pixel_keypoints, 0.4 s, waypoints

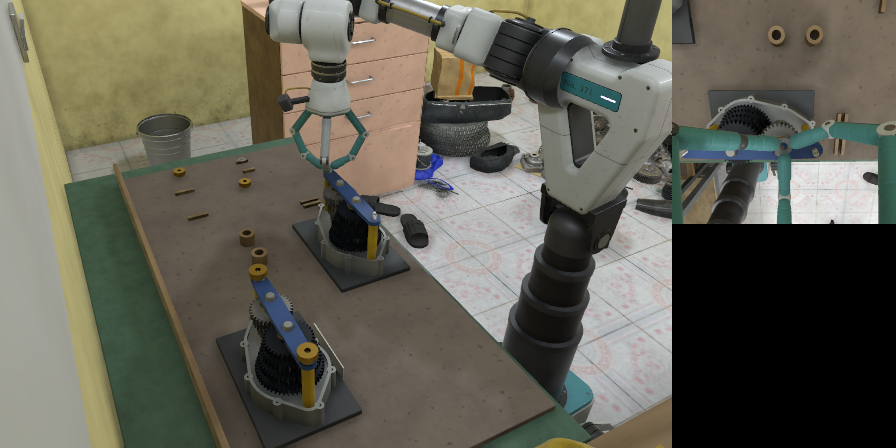R -17 -85 1095, -2 82 57, 6 -57 82, 13, tips 0 -12 167, 12 6 167, -11 7 167. Base. Camera 1563, 1 -82 -57

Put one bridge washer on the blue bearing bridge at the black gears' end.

R529376425526471434526463425t500509495i488494494m510493494 B500500500
